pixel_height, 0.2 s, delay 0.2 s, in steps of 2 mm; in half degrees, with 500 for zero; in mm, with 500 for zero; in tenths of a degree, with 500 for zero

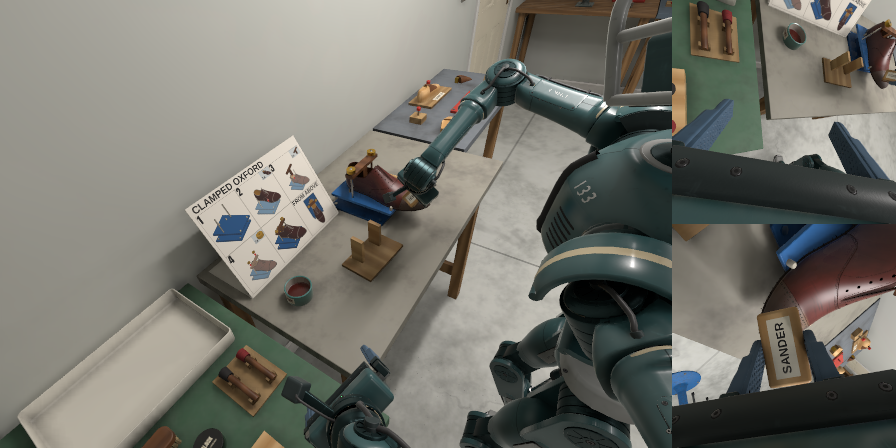R 175 643 829, 11 77 63, -59 -46 66, 43. L -43 557 252, -17 68 71, 75 -38 55, 110. Base. Camera 1634, -6 66 74, 100 9 0

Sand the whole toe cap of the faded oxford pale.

R415207480497459464490 L340380539 B500500500
